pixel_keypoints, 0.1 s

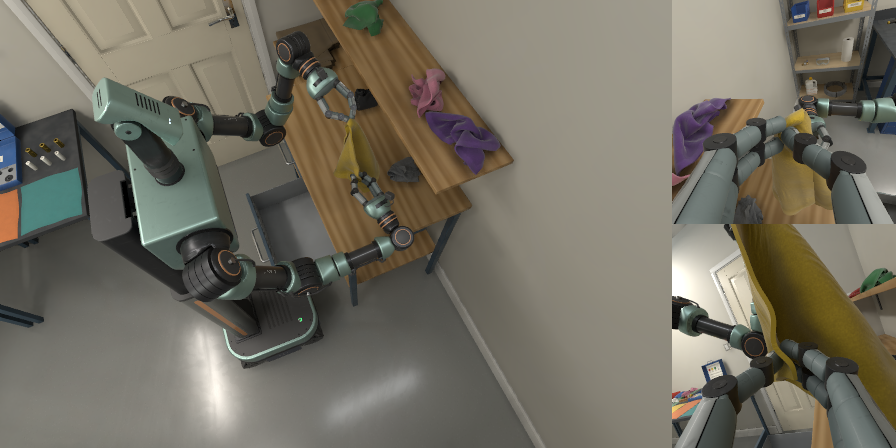R 64 -144 1200, -57 -81 17, 75 -42 52, 0, tips 0 -8 147, 12 4 148, -12 7 147. L 34 -295 1055, 64 77 7, -77 64 4, 0, tips 0 6 145, 12 -6 146, -12 -7 146. Base. Camera 2148, -6 -44 -90

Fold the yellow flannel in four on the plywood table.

Rt500525485i500479489m500481491 L484287500t500478487i500517491m500517491 B500500500
